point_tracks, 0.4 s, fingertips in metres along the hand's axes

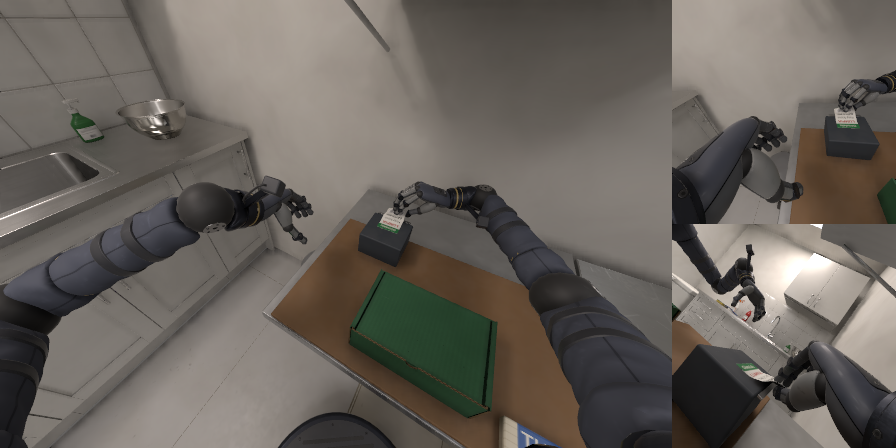R 188 -36 660, -74 44 51, -67 -58 -46, 3, tips 15 36 125, 21 52 126, 4 56 126, -12 50 122, -27 52 110. L -71 1 513, 51 56 65, -5 77 -63, 65, tips 15 -6 125, 21 -87 126, 4 -87 125, -13 -87 122, -27 -90 109. Base. Head -3 43. Camera 1329, 0 -73 -68
0: (438.2, 189.4, 0.599)
1: (400.7, 213.0, 0.666)
2: (396.5, 208.2, 0.655)
3 thumb: (0.015, 0.036, 0.125)
4 index: (0.021, 0.052, 0.126)
5 middle: (0.004, 0.056, 0.126)
6 ring: (-0.012, 0.050, 0.122)
7 little: (-0.027, 0.052, 0.110)
10: (267.0, 188.6, 0.435)
11: (301.1, 238.6, 0.486)
12: (306.3, 209.6, 0.540)
13 thumb: (0.015, -0.006, 0.125)
14 index: (0.021, -0.087, 0.126)
15 middle: (0.004, -0.087, 0.125)
16 ring: (-0.013, -0.087, 0.122)
17 little: (-0.027, -0.090, 0.109)
base: (0.000, 0.000, 0.000)
head: (-0.061, 0.750)

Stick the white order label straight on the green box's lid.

0: (443.7, 174.2, 0.553)
1: (402.3, 200.1, 0.620)
2: (398.4, 195.3, 0.611)
3 thumb: (0.017, 0.050, 0.120)
4 index: (0.020, 0.044, 0.122)
5 middle: (0.004, 0.051, 0.123)
7 little: (-0.027, 0.050, 0.110)
10: (266.9, 188.6, 0.434)
11: (301.1, 238.7, 0.486)
12: (306.2, 209.6, 0.540)
16 ring: (-0.013, -0.086, 0.122)
